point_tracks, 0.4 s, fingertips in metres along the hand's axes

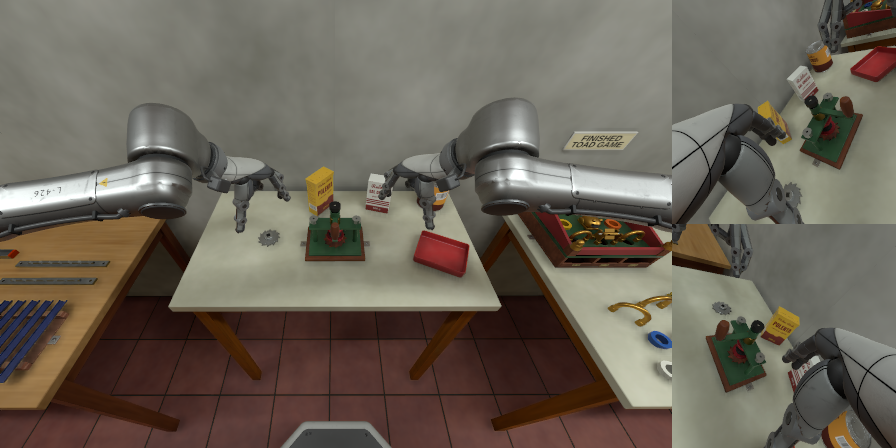R 147 -33 551, 0 69 72, -58 -59 56, 104, tips 9 -10 133, 26 112 135, 7 113 135, -11 43 71. L -153 -29 554, 3 70 71, -55 61 -57, 104, tips 9 10 133, 26 -112 135, 7 -113 135, -11 -44 72. Base. Head 0 46. Camera 1340, 0 -69 -72
0: (417.4, 157.8, 0.464)
1: (427.1, 224.6, 0.516)
2: (384.4, 191.9, 0.586)
3 thumb: (0.009, -0.010, 0.133)
4 index: (0.026, 0.112, 0.135)
5 middle: (0.007, 0.113, 0.135)
6 ring: (-0.011, 0.043, 0.071)
10: (247.6, 160.2, 0.468)
11: (241.0, 227.5, 0.518)
12: (282.3, 193.7, 0.589)
13 thumb: (0.009, 0.010, 0.133)
14 index: (0.026, -0.112, 0.135)
15 middle: (0.007, -0.113, 0.135)
16 ring: (-0.011, -0.044, 0.072)
base: (0.000, 0.000, 0.000)
head: (-0.001, 0.801)

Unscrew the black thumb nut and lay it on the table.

0: (417.3, 157.7, 0.464)
1: (427.1, 224.5, 0.516)
2: (384.4, 191.8, 0.586)
10: (254.1, 157.5, 0.464)
11: (244.5, 224.8, 0.515)
12: (286.5, 191.8, 0.586)
